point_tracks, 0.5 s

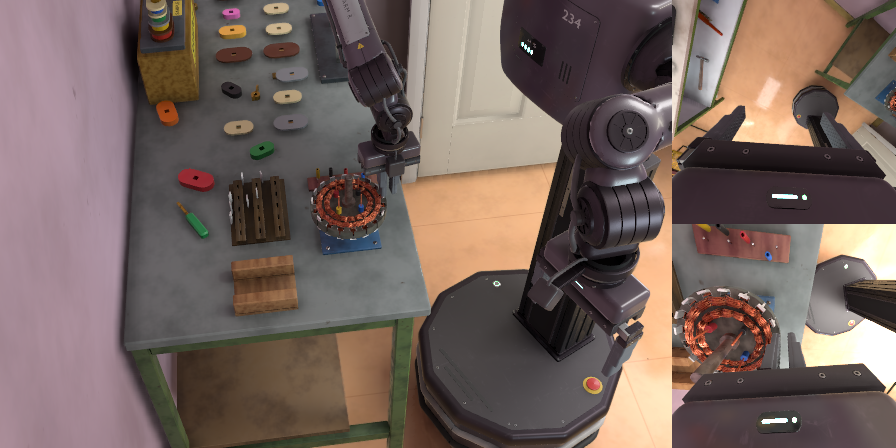R 103 -72 1589, 3 65 76, 95 -24 17, 10. L 280 121 938, 3 64 77, -53 -64 56, 110. Base. Camera 1269, -3 -65 -76
0: (388.3, 143.2, 1.497)
1: (379.5, 188.7, 1.586)
2: (394.0, 185.1, 1.591)
10: (597.1, 264.6, 0.846)
11: (536.8, 288.5, 0.974)
12: (614.5, 367.7, 0.902)
base: (0.000, 0.000, 0.000)

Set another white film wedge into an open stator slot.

0: (352.5, 119.5, 1.505)
1: (345.8, 165.7, 1.595)
2: (360.4, 162.7, 1.599)
10: (596.8, 263.4, 0.846)
11: (536.7, 287.6, 0.974)
12: (614.4, 366.5, 0.902)
